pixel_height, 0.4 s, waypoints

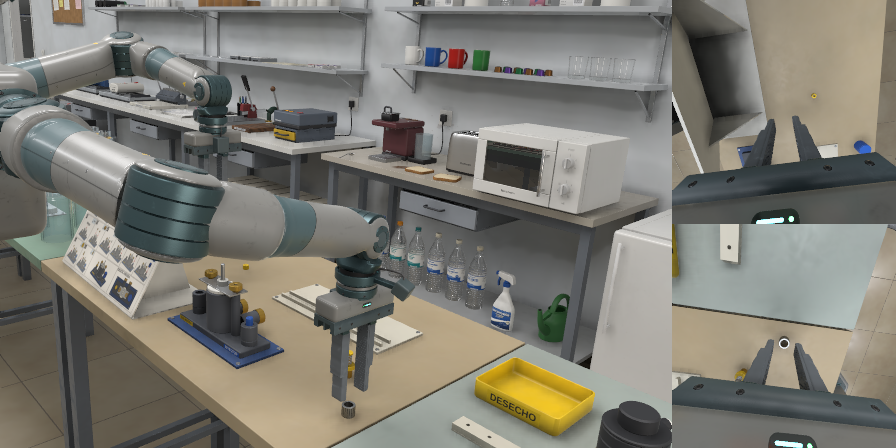R 48 537 901, 0 100 0, -74 0 -68, 38. L -276 388 1468, 0 100 0, 74 0 67, 32. Base. Camera 590, 1 28 96, 100 -5 0

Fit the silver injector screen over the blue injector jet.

R348404018 L213200202 B500500500
